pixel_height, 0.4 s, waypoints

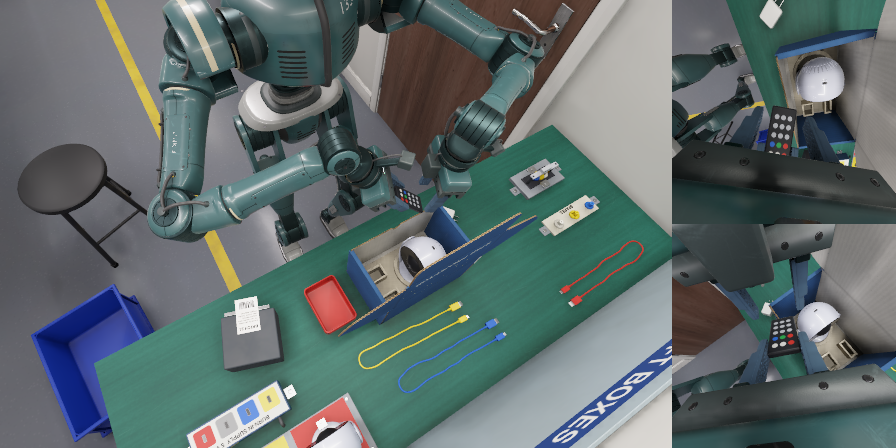R 143 652 384, 62 78 6, 9 1 -100, 39. L 203 654 391, -15 99 -2, 7 -1 -100, 56. Base. Camera 897, 2 90 44, 100 -2 0

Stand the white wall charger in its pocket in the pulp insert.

R395200254496468513494 L444188248498547488500 B500500500
